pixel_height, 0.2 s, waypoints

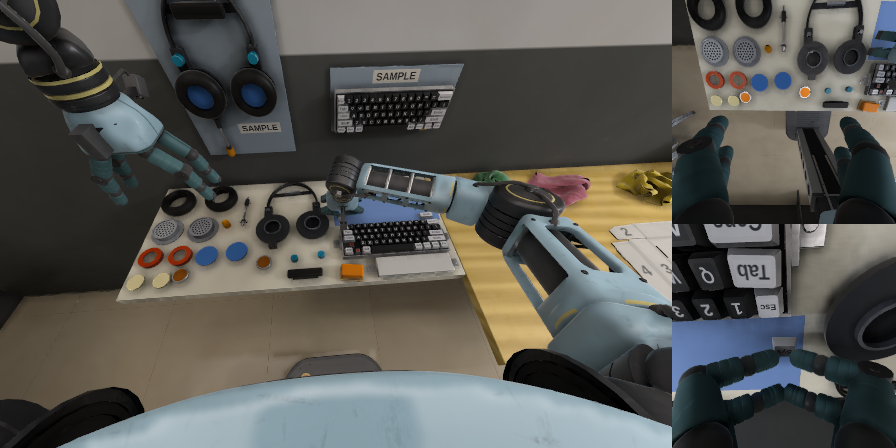R 16 533 427, -1 93 36, -100 0 -4, 8, tips 19 -12 109, 19 13 110, -19 7 108, -19 -6 108. L -265 256 250, 0 100 0, 100 0 8, 112, tips 19 66 131, 19 -66 131, -19 -66 131, -19 66 131. Camera 557, 0 82 57, 100 0 0

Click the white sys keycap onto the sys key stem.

R340207030500500500492t500503498i500495497m500498499r500502499 L166185302500500500500
